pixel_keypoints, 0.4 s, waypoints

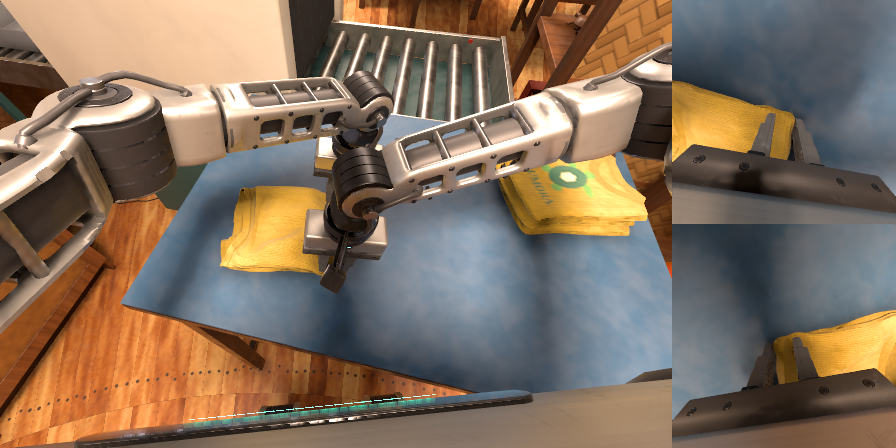R -4 67 506, -16 53 83, -99 -10 -12, 26. L 5 -54 585, -16 53 83, 99 10 13, 25. Base. Head -5 57. Camera 479, 0 -54 -84

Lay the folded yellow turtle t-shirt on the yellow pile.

R506503504505560502483558504 L510390504508459502490456504 B500500500 E500500
